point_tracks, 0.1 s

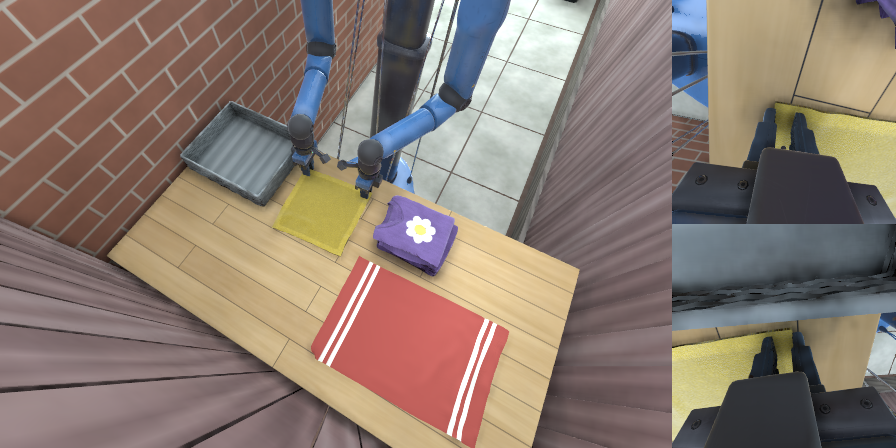R -102 -200 1147, 2 42 91, 42 -83 37, 20. L 107 -113 1102, 3 41 91, -45 82 -36, 20. Base. Camera 977, -3 -41 -91
0: (303.4, 147.7, 1.038)
1: (304.7, 172.7, 1.139)
2: (309.6, 164.3, 1.154)
10: (367.3, 171.7, 0.993)
11: (362.9, 195.4, 1.095)
12: (367.6, 186.5, 1.109)
base: (0.000, 0.000, 0.000)

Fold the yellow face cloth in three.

0: (303.5, 148.0, 1.039)
1: (304.7, 172.9, 1.141)
2: (309.6, 164.5, 1.155)
10: (367.3, 172.2, 0.995)
11: (362.9, 195.8, 1.097)
12: (367.6, 186.9, 1.112)
